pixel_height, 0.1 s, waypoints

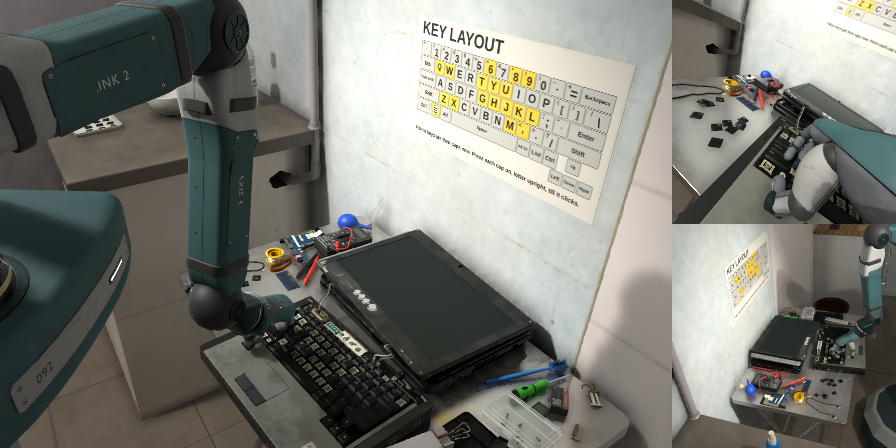R -119 663 729, -16 95 26, 76 -5 65, 15, tips 17 26 106, 17 68 107, 6 43 74. Base. Camera 695, 0 51 86, 100 0 0

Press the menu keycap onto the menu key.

R269337029500500500499t500500500i500500500m500500500 B500500500
